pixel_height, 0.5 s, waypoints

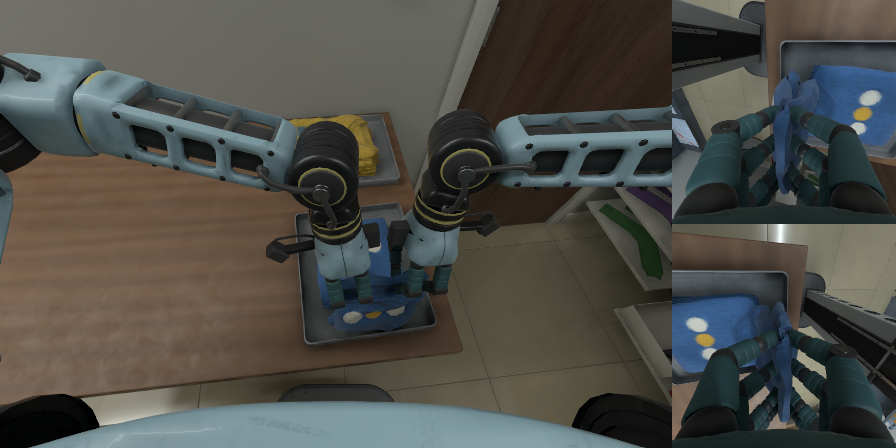R 112 434 174, -7 97 -24, 16 -23 -96, 3, tips 19 -10 128, 19 8 128, -19 10 129, -19 -10 128. L 20 433 161, 14 97 -21, -13 22 97, 4, tips 18 10 129, 19 -10 130, -19 -11 130, -19 10 129. Base. Head 0 57. Camera 604, 0 84 54, 100 0 0

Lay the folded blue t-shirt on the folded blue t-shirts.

R383234099470499497497t500520489i500468477m500466476r500532478 L335239099471502495496t500478487i500534476m500535475r500467477 B500500500 E500500
